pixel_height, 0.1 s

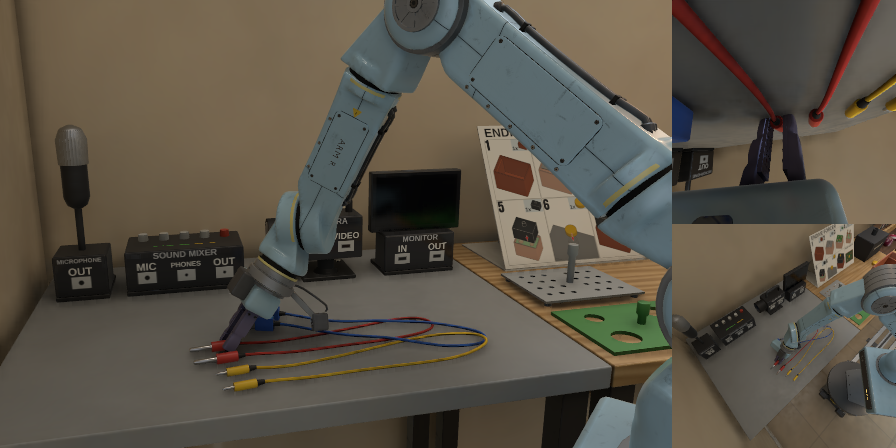R -143 357 779, -54 82 -20, 35 0 -94, 12. Camera 372, 0 24 97, 100 0 0

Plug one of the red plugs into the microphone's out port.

R229327033500501500488
